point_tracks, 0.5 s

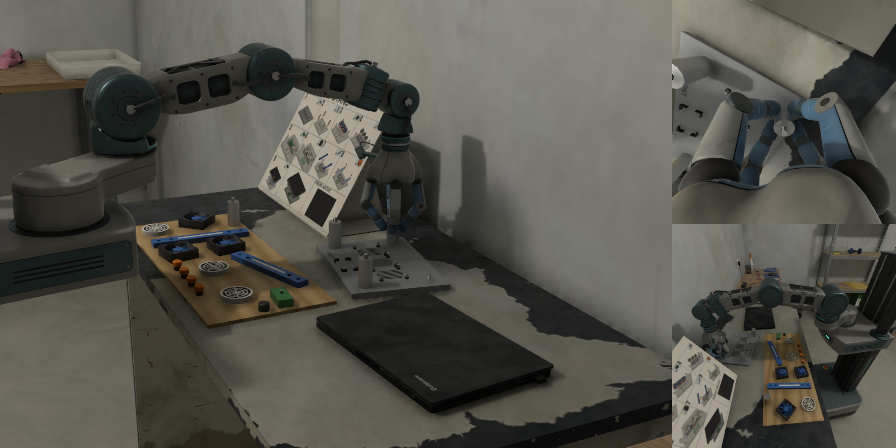R 117 -1 1854, -1 95 32, 100 1 0, 21, tips 0 -19 156, 20 0 156, 0 20 156, -20 0 156. Base. Camera 641, 1 -95 -32
0: (393.5, 166.5, 1.816)
1: (381.9, 222.6, 1.854)
2: (401.5, 222.9, 1.854)
3: (0.000, -0.019, 0.156)
4: (0.020, 0.000, 0.156)
5: (0.000, 0.020, 0.156)
6: (-0.020, 0.000, 0.156)
base: (0.000, 0.000, 0.000)

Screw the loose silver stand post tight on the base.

0: (393.4, 166.5, 1.816)
1: (381.2, 223.5, 1.849)
2: (402.2, 222.1, 1.859)
3: (0.000, -0.023, 0.156)
4: (0.023, 0.000, 0.156)
5: (0.000, 0.024, 0.157)
6: (-0.023, 0.000, 0.156)
